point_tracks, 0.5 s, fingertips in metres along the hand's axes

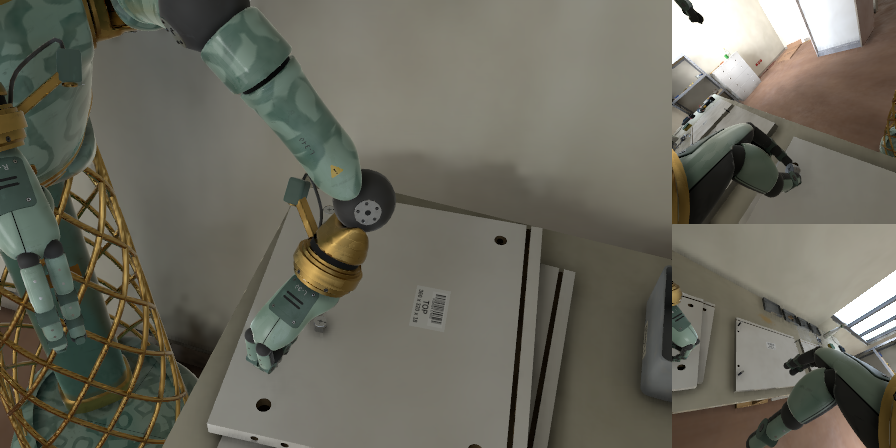R -217 49 602, -2 69 73, 45 66 -61, 81, tips 13 -10 103, 18 89 104, 3 90 105. L -62 132 788, -9 59 80, 64 -59 50, 4, tips 13 -28 104, 13 -51 105, 5 -37 55. Camera 754, 2 -69 -73
0: (9.3, 172.2, 0.514)
1: (39.9, 242.1, 0.632)
2: (69.4, 334.3, 0.571)
3 thumb: (0.013, -0.010, 0.103)
4 index: (0.018, 0.089, 0.104)
5 middle: (0.003, 0.090, 0.105)
10: (277.3, 292.5, 0.692)
11: (281.7, 345.8, 0.794)
12: (266.0, 361.4, 0.782)
13 thumb: (0.013, -0.028, 0.104)
14 index: (0.013, -0.051, 0.105)
15 middle: (0.005, -0.037, 0.055)

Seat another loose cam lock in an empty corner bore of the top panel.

0: (9.1, 172.3, 0.514)
1: (39.9, 242.2, 0.632)
2: (69.3, 334.4, 0.571)
10: (266.4, 332.0, 0.677)
11: (269.7, 380.2, 0.780)
12: (255.9, 394.2, 0.770)
13 thumb: (0.014, -0.034, 0.102)
14 index: (0.014, -0.046, 0.103)
